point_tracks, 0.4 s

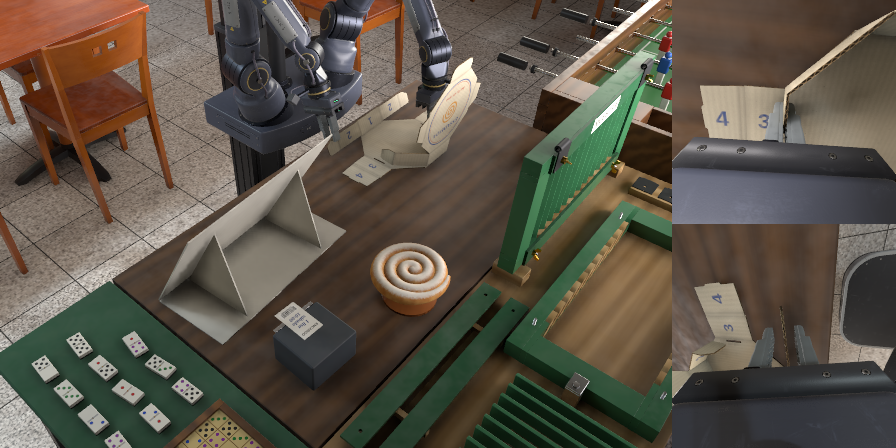R -12 -241 1733, 25 84 48, -70 -19 69, 25. L 281 -292 1839, 7 77 63, -65 51 -56, 2. Base. Camera 1046, 0 -74 -68
0: (319.1, 93.8, 1.675)
1: (336.4, 135.7, 1.717)
2: (325.0, 134.2, 1.748)
10: (433.0, 85.1, 1.763)
11: (429.6, 124.3, 1.833)
12: (433.9, 121.1, 1.845)
base: (0.000, 0.000, 0.000)

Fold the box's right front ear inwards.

0: (321.3, 102.6, 1.688)
1: (335.2, 143.6, 1.739)
2: (330.0, 142.8, 1.753)
10: (432.1, 87.8, 1.770)
11: (428.8, 126.5, 1.840)
12: (432.7, 123.6, 1.851)
